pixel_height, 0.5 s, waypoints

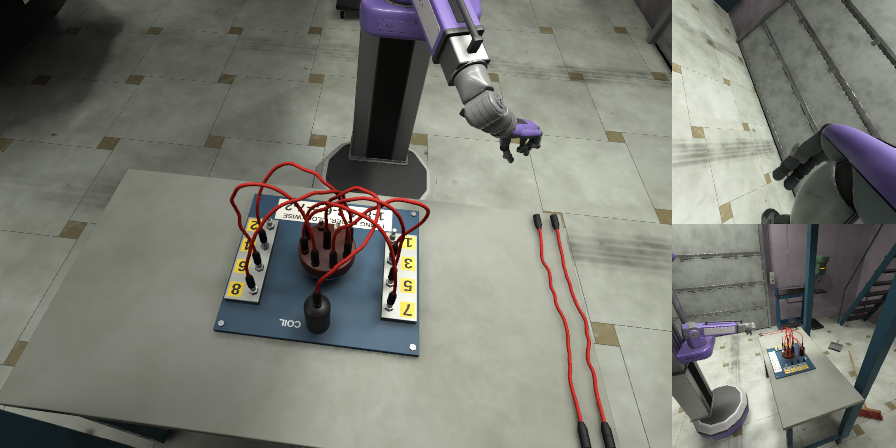R 493 730 744, 32 93 -15, 85 -21 49, 28, tips 15 26 122, 23 69 123, 6 69 123, -8 31 78, -18 33 70. Base. Camera 823, 2 82 57, 100 -2 0

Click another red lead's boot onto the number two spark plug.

R544204057522554530501t500500500i500500500m500500500r500500499l500500500
